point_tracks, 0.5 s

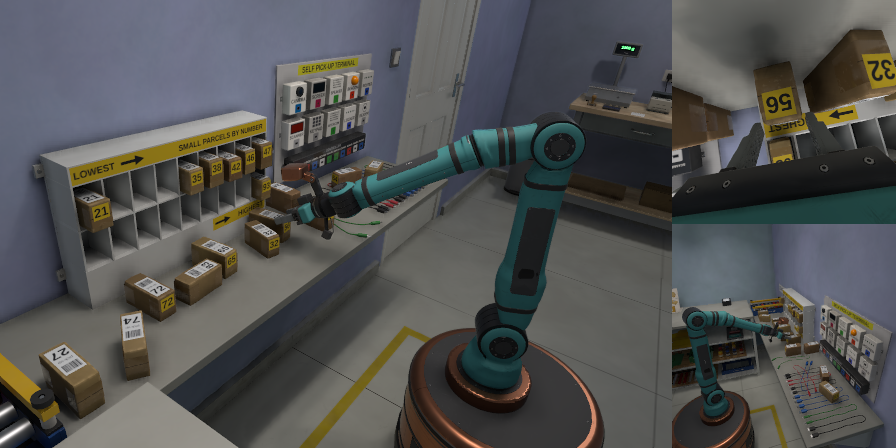R -156 -23 1431, -83 20 53, -43 38 -82, 59. Base. Camera 728, 9 -89 -46
0: (315.4, 207.0, 1.368)
1: (290.4, 210.9, 1.463)
2: (276.9, 220.3, 1.399)
base: (0.000, 0.000, 0.000)

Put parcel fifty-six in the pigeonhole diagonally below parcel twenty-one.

0: (313.3, 212.1, 1.377)
1: (288.3, 215.9, 1.471)
2: (275.5, 225.0, 1.410)
